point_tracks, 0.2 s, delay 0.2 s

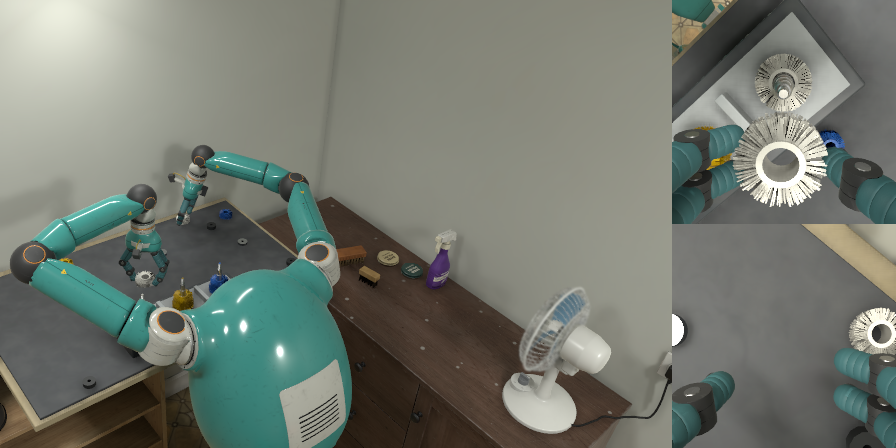R -497 -30 2147, -38 75 53, 9 -54 83, 58, tips 0 -38 145, 12 37 147, -12 37 146. L -505 140 1740, -11 87 49, -99 -11 -3, 42, tips 0 29 145, 12 -30 146, -12 -30 146. Base. Camera 1323, 11 -82 -56
0: (192.2, 184.9, 2.083)
1: (178.9, 220.2, 2.115)
2: (185.7, 207.5, 2.179)
3: (0.000, -0.038, 0.145)
4: (0.012, 0.037, 0.147)
5: (-0.012, 0.037, 0.146)
10: (142.3, 237.1, 1.681)
11: (131.9, 274.7, 1.739)
12: (155.6, 277.3, 1.741)
13: (0.000, 0.029, 0.145)
14: (0.012, -0.030, 0.146)
15: (-0.012, -0.030, 0.146)
base: (0.000, 0.000, 0.000)

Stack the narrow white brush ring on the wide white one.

0: (191.4, 180.7, 2.155)
1: (175.8, 212.2, 2.197)
2: (188.4, 201.3, 2.259)
4: (0.012, 0.038, 0.147)
10: (142.3, 237.1, 1.681)
11: (134.6, 275.0, 1.739)
12: (152.9, 277.0, 1.740)
13: (0.000, 0.017, 0.142)
14: (0.012, -0.020, 0.145)
15: (-0.012, -0.021, 0.145)
